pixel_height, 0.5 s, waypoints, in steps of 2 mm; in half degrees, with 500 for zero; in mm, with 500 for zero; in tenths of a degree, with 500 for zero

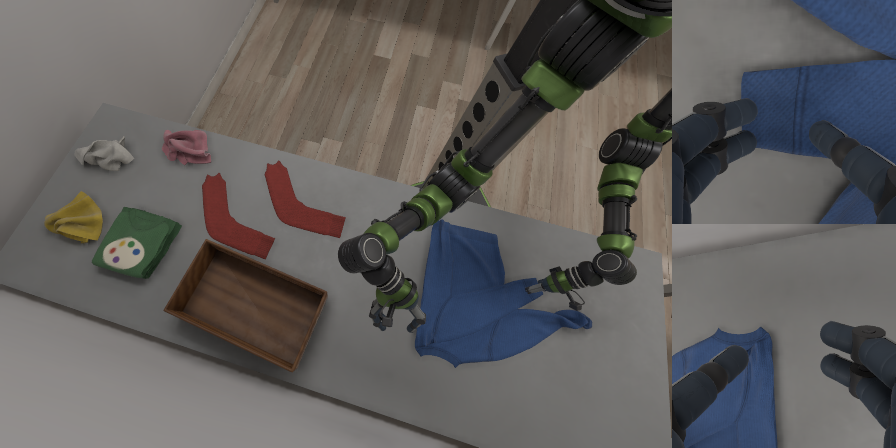R 150 784 28, 13 85 -52, -94 27 20, 46, tips 0 -32 146, 12 31 147, -12 31 146. L 655 1018 150, 0 100 0, -96 0 -27, 33, tips 0 25 145, 12 -25 146, -12 -25 146. Base. Camera 1835, 1 94 34, 100 -1 0

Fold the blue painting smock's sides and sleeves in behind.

R396323526t500499500i500501500m500500500 L532287399500500500502t500502500i500499501m500499500 B500500500
